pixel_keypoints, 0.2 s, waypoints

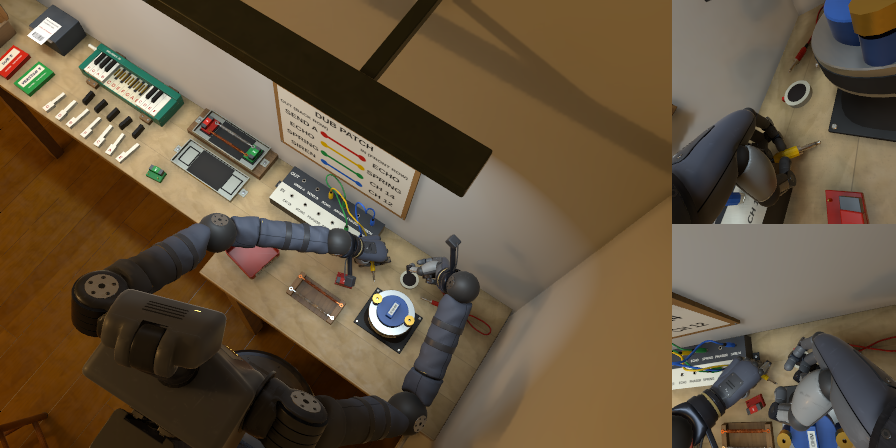R 198 106 1525, -78 -1 63, 62 -18 76, 13, tips 18 27 107, 18 66 108, 7 43 74, -10 40 66, -21 39 60. L 105 116 1706, -2 35 94, -99 13 -7, 1, tips 18 -35 106, 19 -57 108, 6 -44 66, -10 -40 59, -21 -40 53. Base. Camera 1647, 2 -37 -93

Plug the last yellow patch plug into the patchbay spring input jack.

R616564500t500500500m500500500r500500500l500500500 L538538497534558498538557497t501484491i503515490m500499498r500499499l500499498 B500500500
